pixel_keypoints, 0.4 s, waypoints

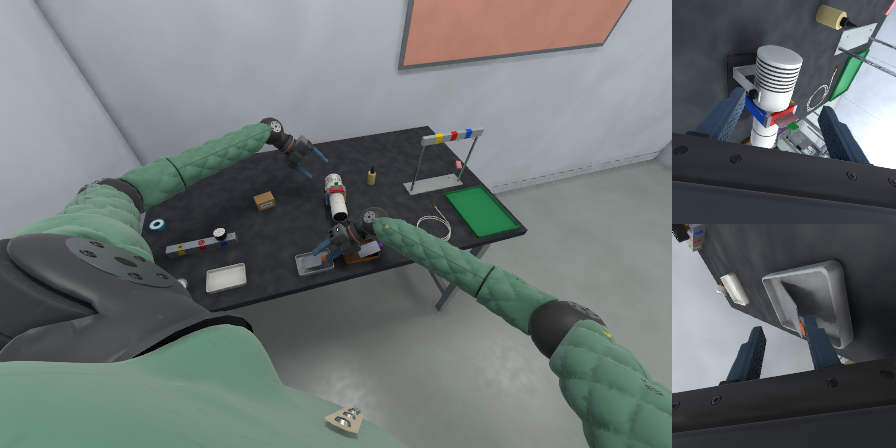R -49 103 902, -80 53 28, 57 52 63, 43. L -72 -209 1035, 71 50 49, 70 -53 -47, 80. Camera 804, 0 -65 -76

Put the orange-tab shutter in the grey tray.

R523510489486532489498545490 L455385500
